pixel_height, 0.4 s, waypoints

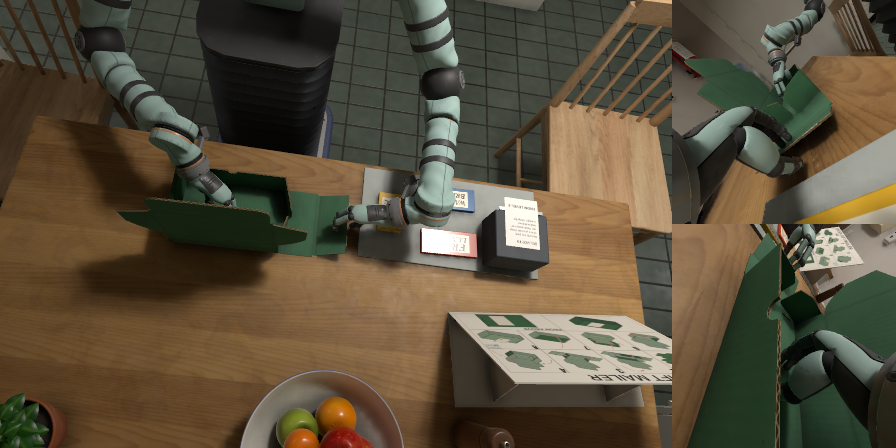R -135 961 372, -7 97 -23, 82 -7 -57, 30, tips 13 18 104, 18 61 105, 4 61 105. L 140 950 349, -39 92 -4, 92 39 9, 26, tips 13 -20 105, 18 -58 105, 3 -58 106. Base. Camera 977, 12 93 34, 99 -12 0

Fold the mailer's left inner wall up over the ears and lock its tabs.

R219211011500499499501t507499501i500500500 L338223029501508501497t500497500i500502500m500502500 B500500500
